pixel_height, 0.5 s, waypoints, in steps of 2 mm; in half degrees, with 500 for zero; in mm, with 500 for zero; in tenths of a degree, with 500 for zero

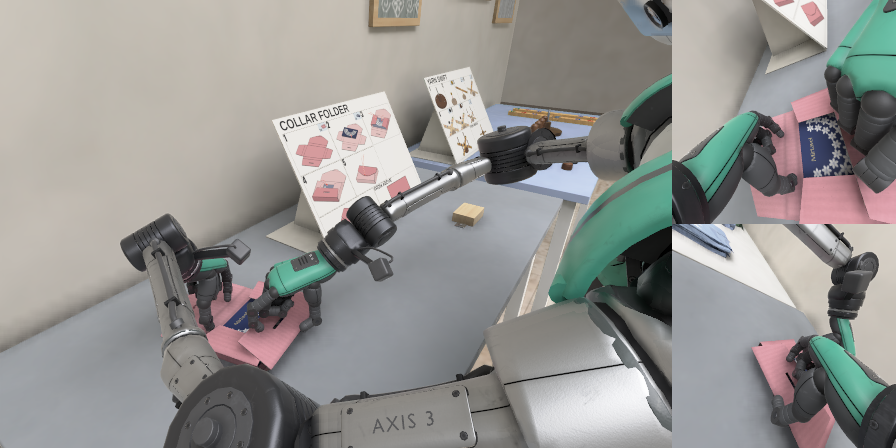R -82 442 496, -24 97 -9, -93 -25 -28, 37, tips 13 12 113, 15 83 114, 6 44 74, -10 41 66, -22 39 60. L -198 455 559, 5 100 0, -7 0 -100, 40, tips 10 -11 123, 15 -88 124, 6 -43 74, -10 -40 66, -22 -39 59. Base. Camera 1289, 0 46 89, 100 -1 0

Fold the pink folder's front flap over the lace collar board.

R275326424502500491499t501501500i500500499m500500501r500500500l501499500 L220313413499500499504t502503500i500498499m500500500r500500500l500500500 B500500500
